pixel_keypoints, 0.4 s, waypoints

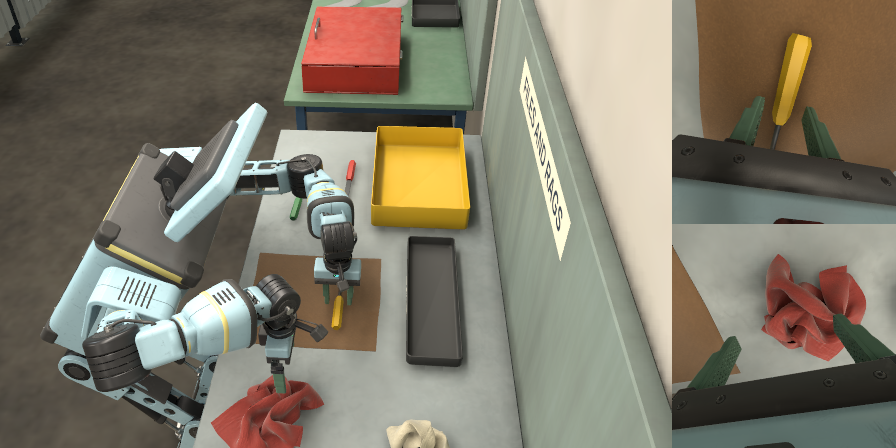R -108 299 1414, 2 76 65, -9 65 -75, 110. L 6 190 1678, 2 76 65, -100 -4 7, 46. Base. Camera 1276, -3 -76 -65

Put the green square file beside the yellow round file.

R444653500 L499540492489591493511592493 B500500500
